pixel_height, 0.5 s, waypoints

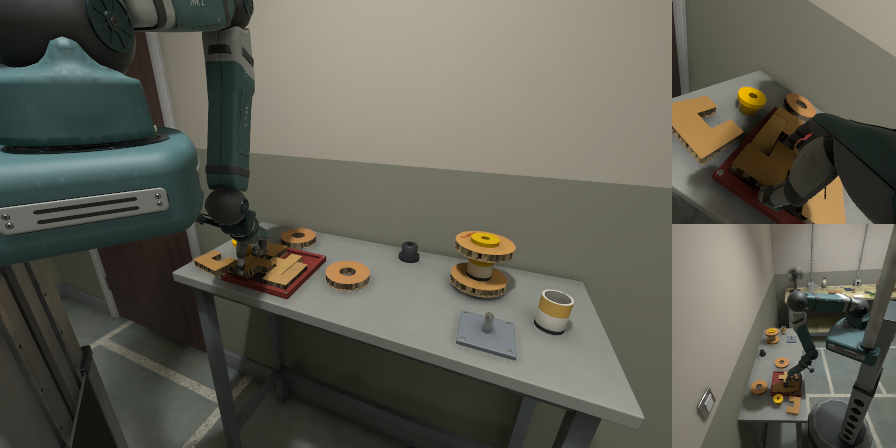R -216 398 702, -19 98 9, 42 0 91, 43, tips 15 7 124, 15 88 125, 6 43 68. Base. Camera 439, 0 38 92, 100 1 0

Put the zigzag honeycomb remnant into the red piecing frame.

R252264035500500500485t499505500i501496500m500500499 B500500500
